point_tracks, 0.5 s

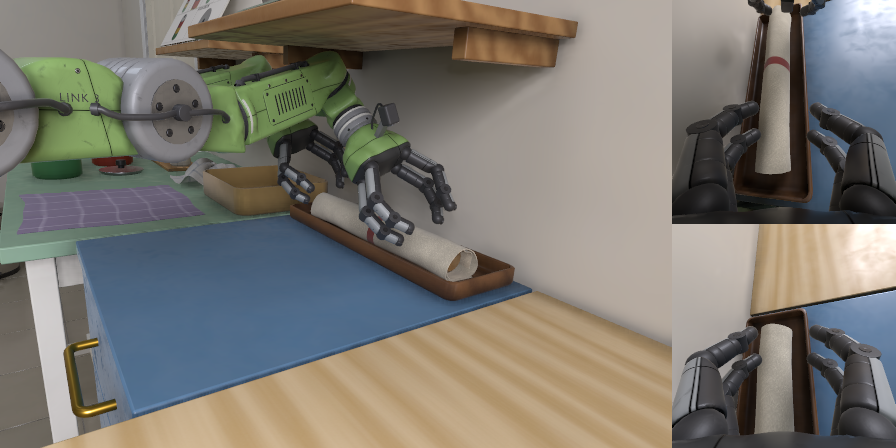R 114 -6 631, 53 80 -28, -82 39 -43, 57, tips 19 -37 147, 18 36 147, -18 36 146, -18 -36 147. L -21 -72 832, 53 80 -28, -82 39 -43, 56, tips 18 36 146, 18 -36 147, -18 -36 147, -18 37 147. Base. Camera 1049, 4 -96 -28
0: (371.3, 150.1, 0.664)
1: (441.0, 207.5, 0.648)
2: (398.6, 229.5, 0.615)
3: (0.019, -0.037, 0.147)
4: (0.018, 0.036, 0.147)
5: (-0.018, 0.036, 0.146)
6: (-0.018, -0.036, 0.147)
10: (289.1, 131.4, 0.865)
11: (304.7, 190.2, 0.816)
12: (340.5, 175.0, 0.848)
13: (0.018, 0.036, 0.146)
14: (0.018, -0.036, 0.147)
15: (-0.018, -0.036, 0.147)
16: (-0.018, 0.037, 0.147)
base: (0.000, 0.000, 0.000)

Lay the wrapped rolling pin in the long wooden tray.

0: (296.6, 152.2, 0.603)
1: (374.5, 212.2, 0.586)
2: (324.0, 240.3, 0.555)
4: (0.018, 0.037, 0.147)
5: (-0.018, 0.036, 0.147)
6: (-0.018, -0.035, 0.147)
10: (227.0, 131.8, 0.803)
11: (242.7, 195.3, 0.756)
12: (283.4, 176.2, 0.786)
14: (0.018, -0.036, 0.146)
15: (-0.018, -0.036, 0.146)
16: (-0.018, 0.037, 0.146)
